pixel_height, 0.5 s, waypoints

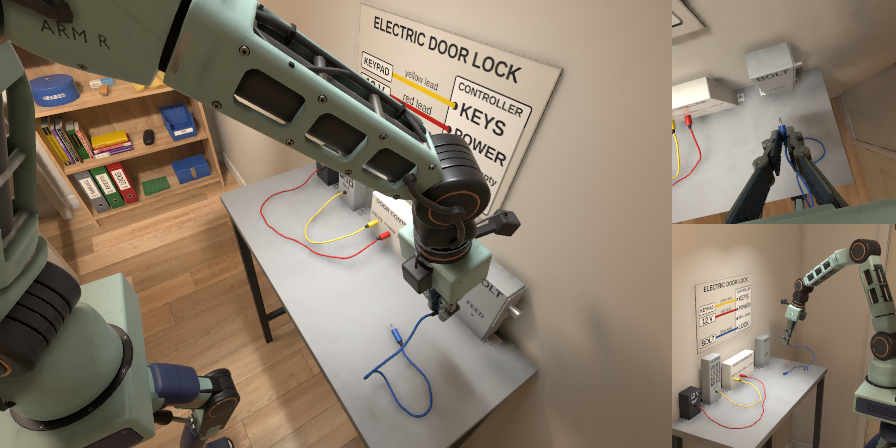R 166 459 298, 23 96 15, 53 0 -85, 11. Base. Camera 615, 0 69 72, 100 0 0

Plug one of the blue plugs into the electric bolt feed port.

R449316072498500503489
